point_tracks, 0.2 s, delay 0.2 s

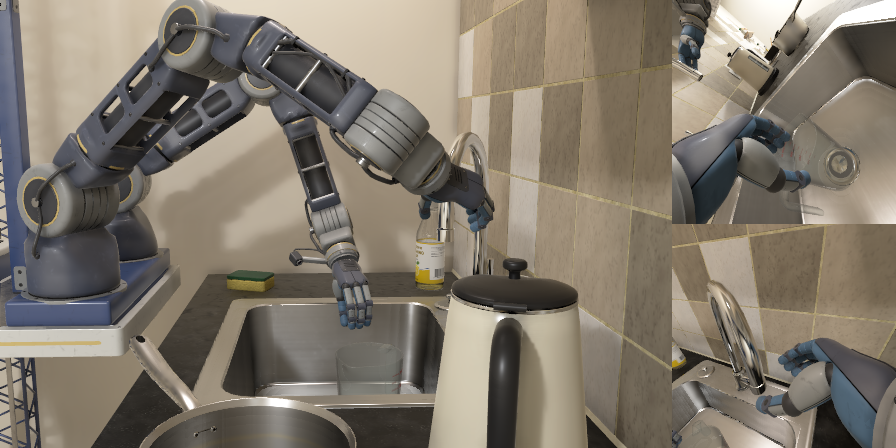R 156 -16 892, -3 52 86, 100 0 4, 50, tips 13 8 105, 18 71 106, 3 71 105, -10 71 102. L 24 178 1185, 7 100 -6, -29 8 95, 46, tips 12 -10 104, 18 -68 105, 3 -68 105, -10 -69 102. Camera 546, 0 -99 -16
0: (466.2, 158.6, 0.789)
1: (423.0, 211.2, 0.890)
2: (473.6, 211.0, 0.893)
3: (0.013, 0.008, 0.105)
4: (0.018, 0.071, 0.106)
5: (0.003, 0.071, 0.105)
6: (-0.010, 0.071, 0.102)
10: (343.5, 255.0, 1.193)
11: (342.9, 319.3, 1.217)
12: (353.9, 321.6, 1.154)
13: (0.012, -0.010, 0.104)
14: (0.018, -0.068, 0.105)
15: (0.003, -0.068, 0.105)
16: (-0.010, -0.069, 0.102)

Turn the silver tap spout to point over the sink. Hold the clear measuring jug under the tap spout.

0: (465.4, 158.9, 0.794)
1: (422.4, 211.2, 0.895)
2: (473.0, 211.0, 0.898)
4: (0.018, 0.071, 0.105)
5: (0.003, 0.070, 0.105)
10: (343.5, 257.2, 1.192)
11: (343.3, 321.6, 1.213)
12: (353.4, 323.8, 1.156)
13: (0.013, -0.015, 0.104)
14: (0.018, -0.063, 0.105)
15: (0.003, -0.064, 0.105)
16: (-0.010, -0.064, 0.102)
